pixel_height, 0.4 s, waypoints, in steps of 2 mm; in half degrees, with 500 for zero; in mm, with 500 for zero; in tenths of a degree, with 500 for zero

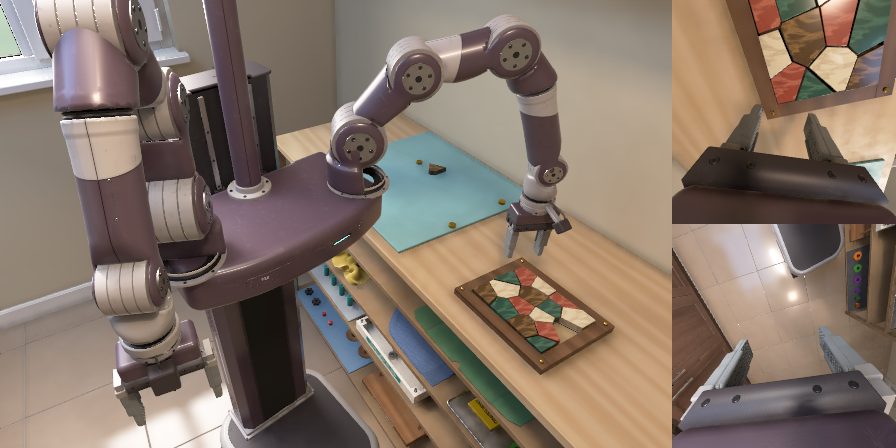R -234 578 366, 0 100 0, 92 0 39, 94. L 421 708 822, 1 100 0, -100 1 -9, 60. Base. Camera 1645, -1 60 80, 100 2 0

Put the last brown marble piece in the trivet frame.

R178396534500500500500 L487207472500463500500 B500500500
